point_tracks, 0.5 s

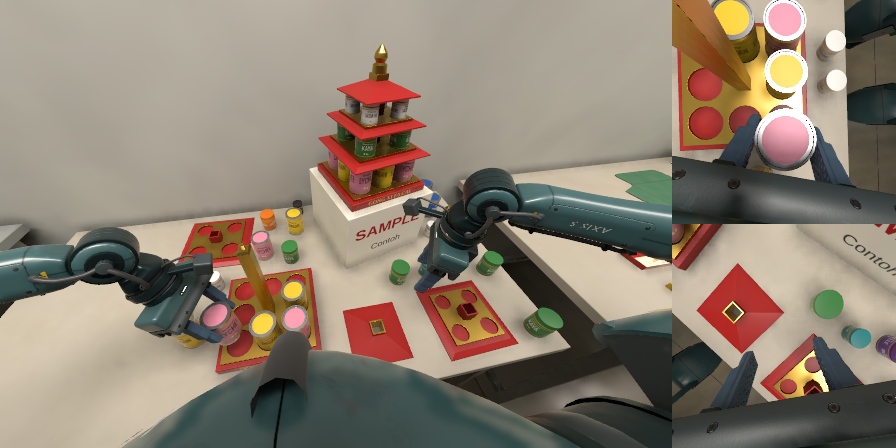R 180 100 465, -17 67 73, 34 -65 68, 63. L -219 182 425, 40 68 62, -5 69 -72, 52. Base. Head -10 44. Camera 1296, 0 -72 -69
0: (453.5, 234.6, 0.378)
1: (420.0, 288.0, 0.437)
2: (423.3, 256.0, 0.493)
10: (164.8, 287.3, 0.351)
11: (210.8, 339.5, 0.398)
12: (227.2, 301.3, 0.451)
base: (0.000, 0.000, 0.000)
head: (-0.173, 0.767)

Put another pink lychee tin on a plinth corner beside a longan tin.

10: (181.0, 303.7, 0.375)
11: (223.4, 348.4, 0.426)
12: (236.1, 316.6, 0.470)
